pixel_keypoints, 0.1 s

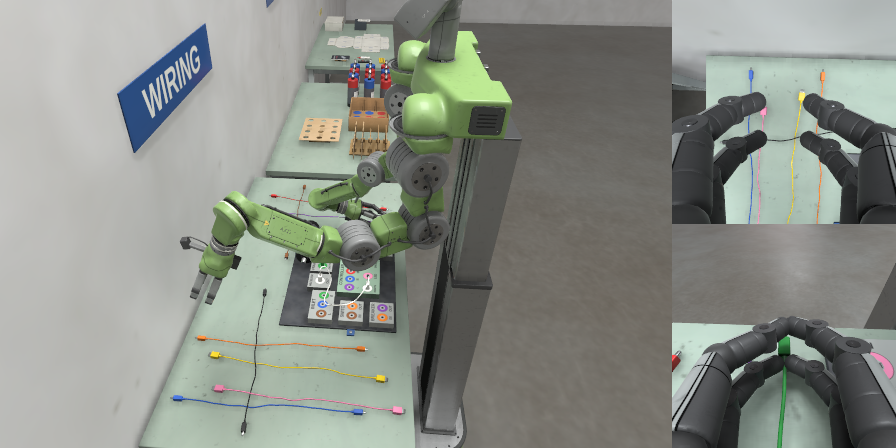R 178 -23 1839, 94 27 19, -1 59 -81, 0, tips 18 -1 146, 18 7 148, -18 8 146, -18 -8 146. L -315 158 1141, -41 72 56, 8 -58 81, 29, tips 18 23 147, 18 -23 147, -18 -23 147, -18 23 147. Base. Camera 1925, 0 -81 -59

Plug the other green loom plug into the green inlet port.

R510470491537483498537487498t500539467i500447447m500450451r500550453 L383546500t500500500i500500500m500500500r500500500 B500500500
